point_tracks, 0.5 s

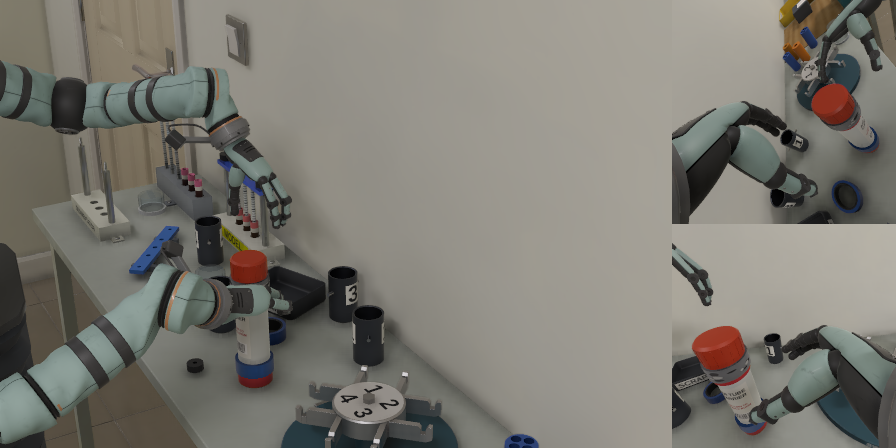R -123 118 1505, -7 26 96, 99 -8 9, 76, tips 13 -5 104, 18 83 105, 3 83 105. L -122 -14 1625, 2 91 41, -83 -22 52, 72, tips 13 3 104, 18 -81 105, 4 -82 105. Base. Camera 1712, -2 -91 -41
0: (247.8, 289.7, 1.389)
1: (214.9, 309.2, 1.500)
2: (282.3, 303.1, 1.509)
3: (0.013, -0.005, 0.104)
4: (0.018, 0.083, 0.105)
5: (0.003, 0.083, 0.105)
10: (251.1, 140.0, 1.576)
11: (232.0, 207.6, 1.649)
12: (279.0, 220.2, 1.601)
13: (0.013, 0.003, 0.104)
14: (0.018, -0.081, 0.105)
15: (0.004, -0.082, 0.105)
base: (0.000, 0.000, 0.000)

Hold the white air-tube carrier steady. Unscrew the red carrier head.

0: (248.0, 311.6, 1.411)
1: (216.7, 315.3, 1.527)
2: (283.2, 311.6, 1.533)
3: (0.013, -0.006, 0.105)
5: (0.003, 0.084, 0.105)
10: (248.1, 144.2, 1.549)
11: (237.2, 209.4, 1.633)
12: (268.3, 229.2, 1.564)
15: (0.003, -0.082, 0.105)
